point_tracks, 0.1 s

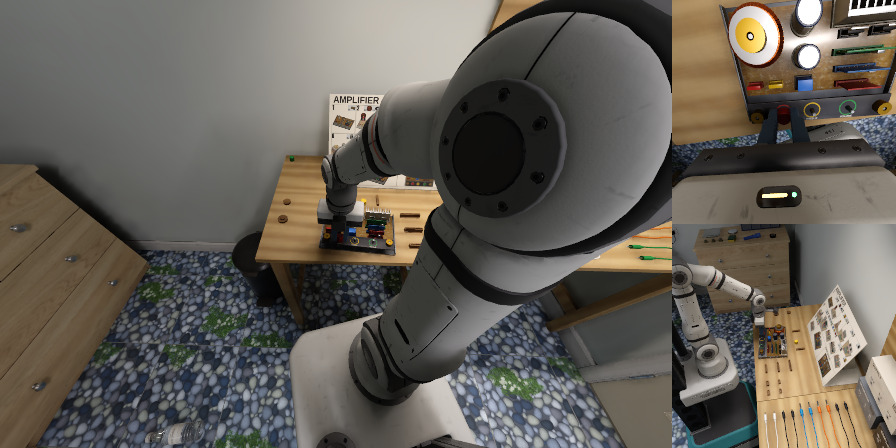R 12 34 630, 0 64 77, 99 9 -8, 18. Base. Head -14 50. Camera 552, 0 -64 -77
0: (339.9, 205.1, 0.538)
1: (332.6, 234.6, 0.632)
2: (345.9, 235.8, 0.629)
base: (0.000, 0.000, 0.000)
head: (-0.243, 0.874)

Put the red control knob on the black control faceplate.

0: (339.9, 205.5, 0.540)
1: (334.1, 235.1, 0.633)
2: (344.5, 236.0, 0.630)
